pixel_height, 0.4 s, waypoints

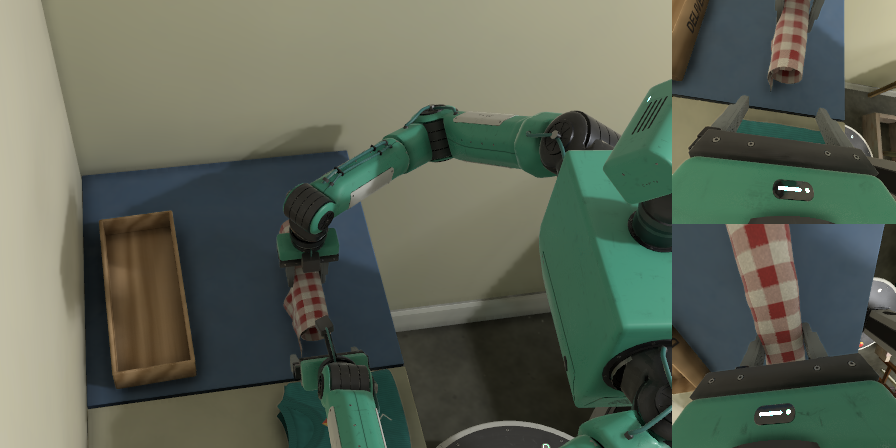R 24 1468 1085, 1 100 0, 98 -1 18, 50. L 60 1443 891, -13 71 69, 98 0 18, 100. Base. Camera 1554, 4 77 64, 100 -6 0

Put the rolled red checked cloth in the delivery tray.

R259268107501497495490 L324357110 B500500500
